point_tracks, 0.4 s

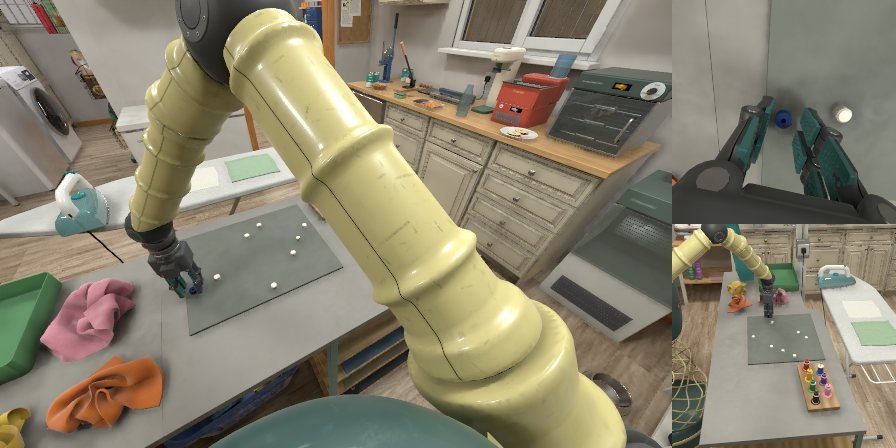R -420 176 694, 0 76 65, 95 -21 24, 34. Base. Camera 625, 0 -76 -65
0: (170.6, 256.2, 0.616)
1: (178.8, 286.7, 0.688)
2: (199.2, 281.6, 0.701)
base: (0.000, 0.000, 0.000)

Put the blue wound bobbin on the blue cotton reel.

0: (172.5, 258.9, 0.623)
1: (180.3, 288.7, 0.695)
2: (200.5, 283.7, 0.708)
